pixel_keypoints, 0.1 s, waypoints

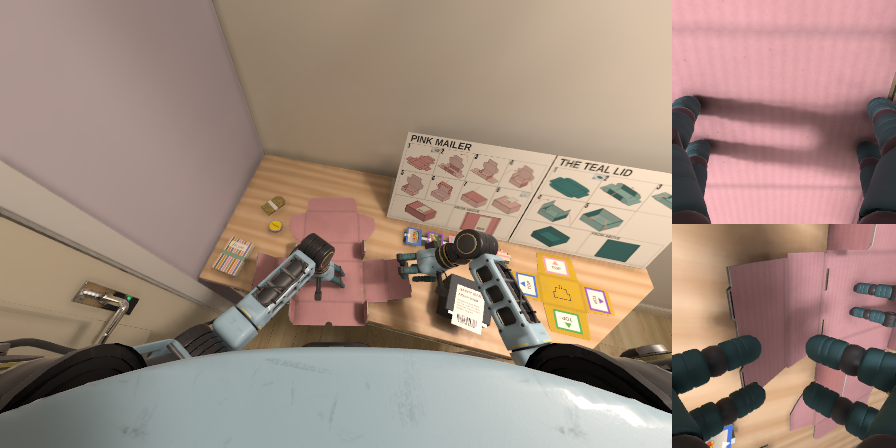R 198 142 709, -50 43 75, -87 -26 -42, 25, tips 18 -21 109, 19 20 109, -19 20 109, -19 -20 109. L -46 175 777, 0 50 87, -100 -1 1, 112, tips 19 66 131, 19 -66 131, -19 -66 131, -19 66 131. Base. Head 0 60. Camera 775, 0 -50 -86

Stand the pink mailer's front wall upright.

R601552500574574503560568499t500495507i500505507m500506507r500495507 L482563511466582510503583508t500495502i500505502m500505502r500493502 B501500500 E500499
